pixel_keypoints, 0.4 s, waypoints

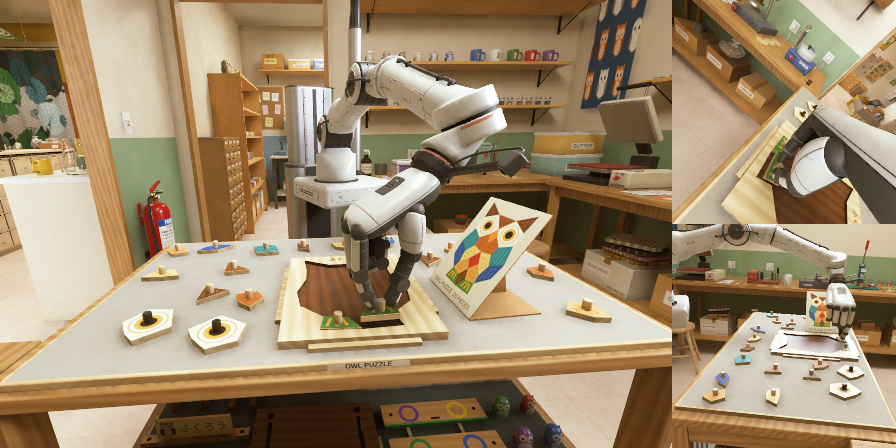R 68 109 472, 0 96 27, -97 7 -23, 0, tips 21 51 177, 23 80 178, 9 63 92, -14 59 82, -31 59 74. Base. Camera 1119, -1 -96 -27

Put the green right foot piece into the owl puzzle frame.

R547500499t500506498i501495499m500499500r500500500l501500500 B500500500
